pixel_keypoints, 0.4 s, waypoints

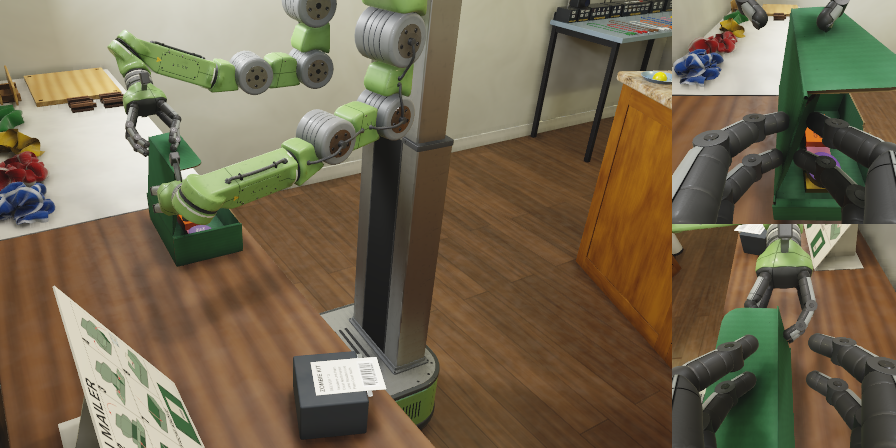R -394 -176 1367, 35 90 -27, -88 21 -42, 41, tips 19 -28 146, 18 28 146, -18 27 147, -18 -34 148. L -360 -62 1347, -44 -7 89, 88 -21 42, 12, tips 18 25 145, 18 -3 142, -18 -7 144, -18 17 144. Base. Camera 800, 3 -87 -50

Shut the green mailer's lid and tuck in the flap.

R309318503338382504308389502t500499500i500500500m500500500r500510499 L352469489358466498323476484t500513502i500469504m500475501r500512502 B500500500
